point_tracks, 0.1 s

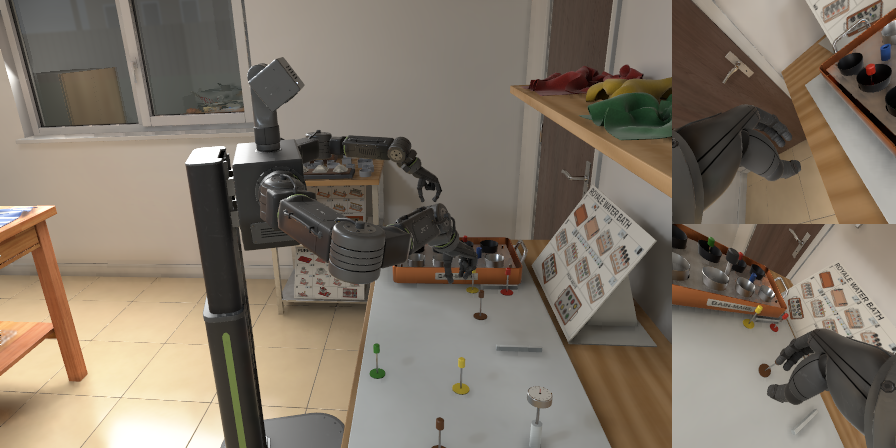R 297 128 1236, 7 93 37, 85 -25 47, 28, tips 12 19 105, 20 60 105, 5 60 105, -8 34 55, -18 33 50. L 322 -88 1751, 6 94 34, -100 7 -1, 28, tips 12 -19 105, 20 -59 105, 6 -59 106, -8 -34 55, -18 -33 50. Base. Camera 709, -6 -94 -35
0: (457.2, 230.1, 1.191)
1: (448.8, 278.1, 1.225)
2: (463.2, 272.3, 1.247)
3: (0.012, 0.019, 0.105)
4: (0.020, 0.060, 0.105)
5: (0.005, 0.060, 0.105)
6: (-0.008, 0.034, 0.055)
7: (-0.018, 0.033, 0.050)
10: (427.8, 163.8, 1.710)
11: (420.9, 198.0, 1.751)
12: (434.5, 197.1, 1.751)
13: (0.012, -0.019, 0.105)
14: (0.020, -0.059, 0.105)
15: (0.006, -0.059, 0.106)
16: (-0.008, -0.034, 0.055)
17: (-0.018, -0.033, 0.050)
base: (0.000, 0.000, 0.000)

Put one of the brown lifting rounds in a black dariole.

0: (455.6, 243.7, 1.126)
1: (446.4, 294.1, 1.159)
2: (461.7, 287.7, 1.181)
10: (427.8, 163.8, 1.710)
11: (420.9, 198.0, 1.751)
12: (434.4, 197.1, 1.751)
base: (0.000, 0.000, -0.001)
